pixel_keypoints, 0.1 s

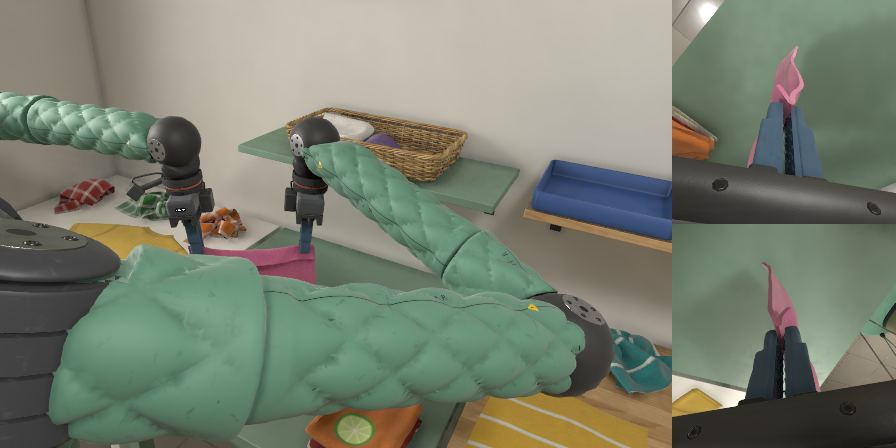R -61 41 963, -12 88 45, 8 46 -88, 4. L -264 44 946, 6 88 47, -8 -47 88, 4. Base. Camera 1558, 3 -89 -46

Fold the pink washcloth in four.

R474443516468521515468529521 L350444518364524515362532521 B500500500
